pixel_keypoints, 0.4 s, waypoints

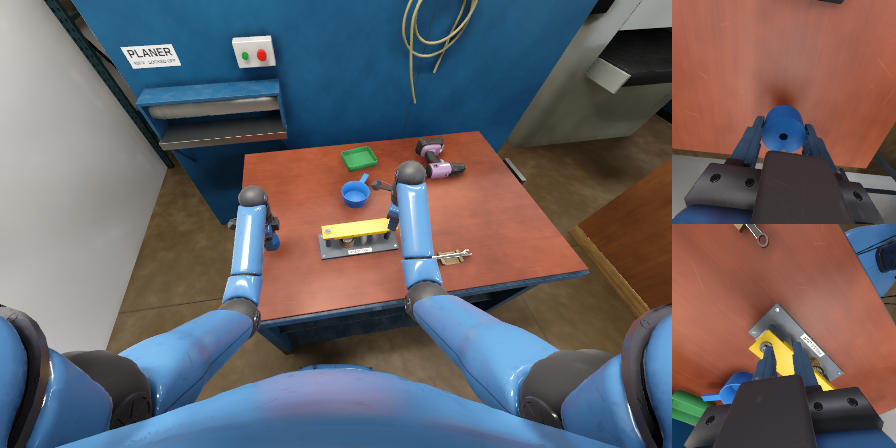R 194 -3 833, 0 56 83, -41 76 -51, 26. L -231 57 877, 0 57 82, 10 82 -57, 54. Base. Head 0 55. Camera 845, 0 -57 -82

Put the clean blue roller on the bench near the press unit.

R563463499557490499553505499 L425493500434534503434511496 B520454520 E500500
